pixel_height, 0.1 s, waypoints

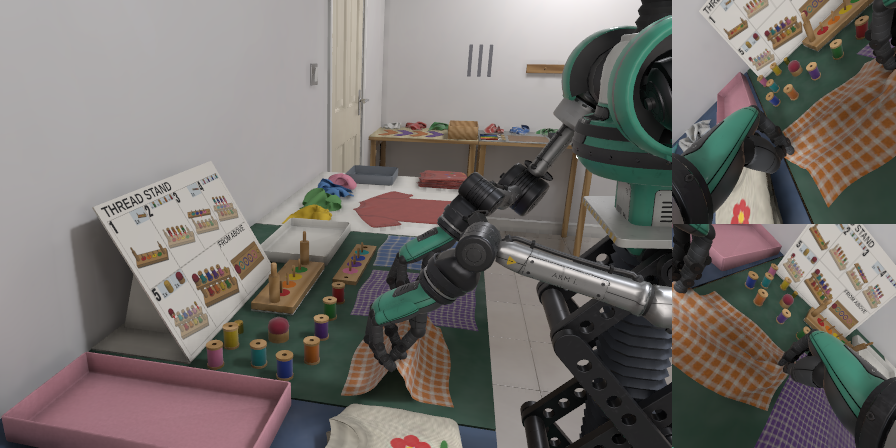R 153 420 892, 1 100 -4, -100 1 10, 0, tips 8 58 120, 17 63 126, 4 71 125, -13 61 121, -28 63 109. L 95 423 701, 1 100 4, 94 0 -35, 0, tips 11 -50 117, 20 -39 121, 4 -56 124, -13 -47 122, -28 -49 109. Base. Camera 496, 0 30 95, 100 -1 0

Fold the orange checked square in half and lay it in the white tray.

R416284103500498500500t513530480i503475490m500491497r500500500l500500500 L396337100500502500500t508481489i498513491m500507496r500500500l500500500 B500500500
